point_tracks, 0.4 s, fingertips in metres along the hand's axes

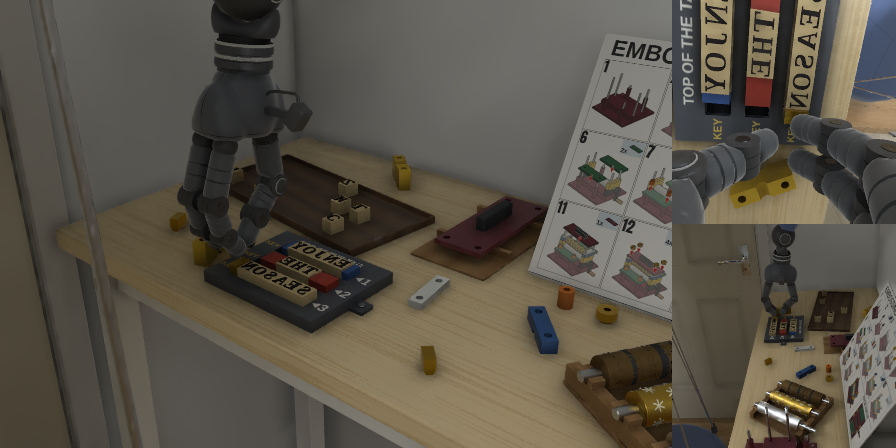R -109 9 856, -8 94 32, -62 21 -76, 8, tips 0 -16 177, 15 14 178, -15 14 178. Base. Camera 423, -2 -90 -43
0: (240.1, 123.0, 0.817)
1: (244.5, 228.1, 0.867)
2: (226.2, 233.6, 0.846)
3 thumb: (0.000, -0.016, 0.177)
4 index: (0.015, 0.014, 0.178)
5 middle: (-0.015, 0.014, 0.178)
base: (0.000, 0.000, 0.000)

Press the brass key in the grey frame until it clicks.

0: (240.2, 134.5, 0.825)
1: (243.9, 238.4, 0.874)
2: (226.2, 244.1, 0.852)
3 thumb: (0.000, -0.017, 0.177)
5 middle: (-0.015, 0.015, 0.178)
